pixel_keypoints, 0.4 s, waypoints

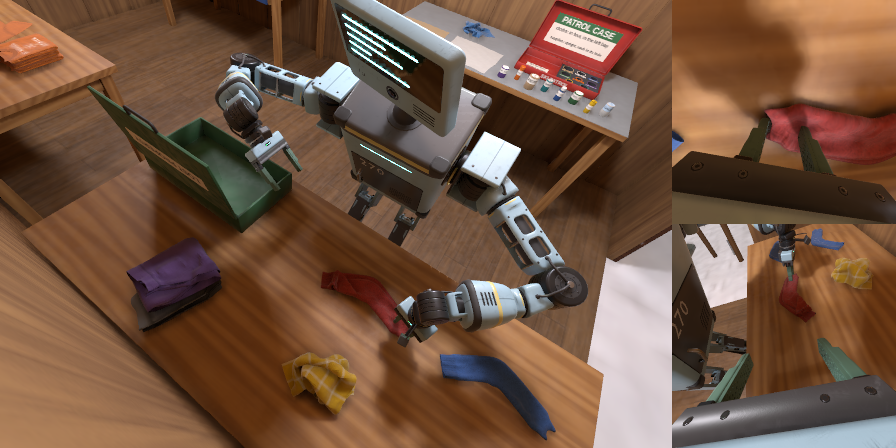R -143 -138 935, 56 77 32, -59 64 -50, 90. L 201 309 952, -17 50 85, -58 -74 32, 42. Base. Camera 941, 11 -58 -81

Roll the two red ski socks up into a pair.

R425377500 L580637502559639501569660506 B500500500
